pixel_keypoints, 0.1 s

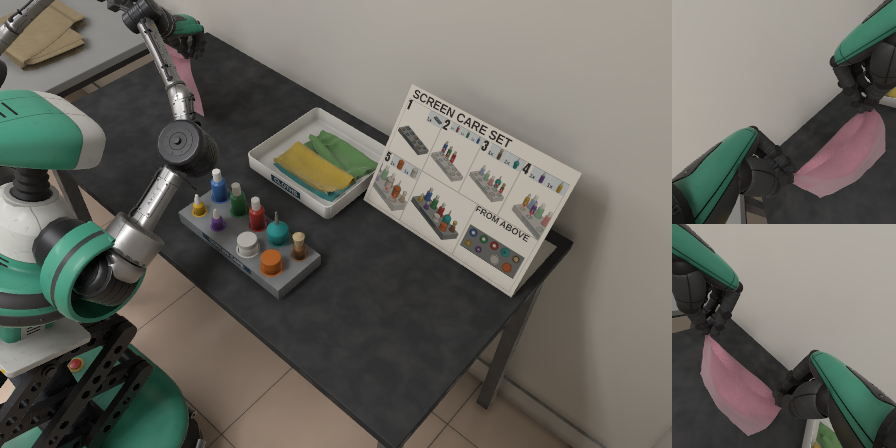R -364 -418 1545, 2 53 85, 50 -74 45, 0, tips 14 43 125, 22 49 125, 4 51 126, -13 47 122, -27 49 110. L -478 -500 1619, 17 63 76, -80 54 -27, 0, tips 14 -41 125, 23 -50 126, 3 -50 125, -13 -47 122, -27 -49 109. Base. Camera 1124, 1 -66 -75

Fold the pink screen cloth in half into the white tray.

R341184498350247499355240499t502511496i499495498m500496498r500500500l500500500 L295145499309211498319204499t502487496i498508497m500504498r500499500l500499500 B500500500
